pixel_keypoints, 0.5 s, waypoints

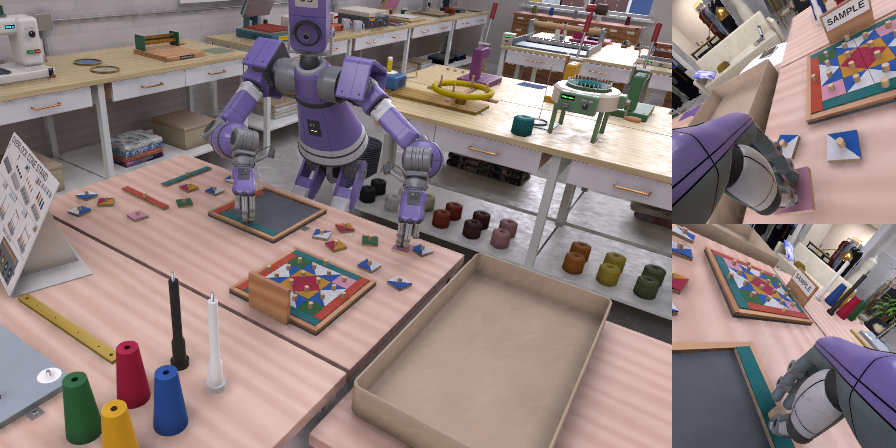R -255 -25 1606, -7 92 40, 11 40 -91, 14, tips 14 32 125, 24 61 126, 6 61 126, -10 41 65. L 178 46 1471, -6 89 46, 14 -45 88, 4, tips 15 -36 125, 24 -54 126, 6 -56 125, -10 -40 64. Base. Camera 777, 7 -88 -46

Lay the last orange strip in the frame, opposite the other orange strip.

R398408501399463504397472498t500495500i500505500m500505499r500500501 L527446531523504527522508532t500497499i499502499m500501500r500500500 B500500500
